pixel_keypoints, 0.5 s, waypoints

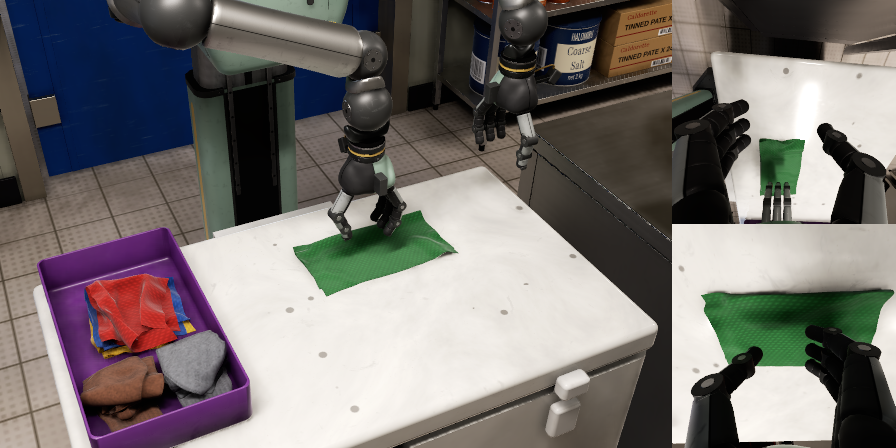R 49 3 1431, 0 79 61, 88 -29 37, 49, tips 0 -34 145, 23 33 146, 0 33 147, -23 33 147. L 299 -137 1475, 1 79 61, 42 55 -72, 79, tips 0 49 145, 23 -48 147, 0 -48 147, -23 -48 147. Base. Camera 1780, 0 -80 -60

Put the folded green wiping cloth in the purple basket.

R535434516515528516553509515t500500500i500500500m500501500r500500500 L676292500685404498651362501t500500500i500500500m500500500r500500500 B500500500
